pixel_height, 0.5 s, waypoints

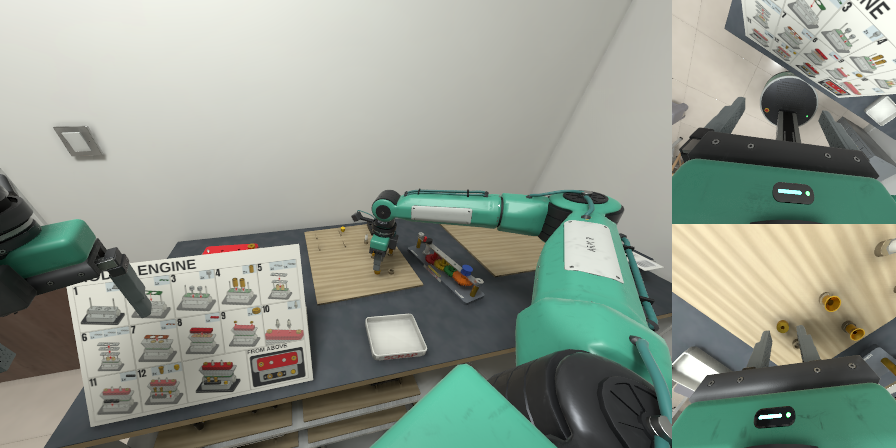R 138 502 540, -1 100 0, 39 1 92, 37. L -294 240 147, 0 100 0, 85 0 53, 110. Base. Head -32 33. Camera 557, 0 55 84, 100 0 0

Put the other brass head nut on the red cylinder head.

R377269025500500499500 L076328317 B500500500
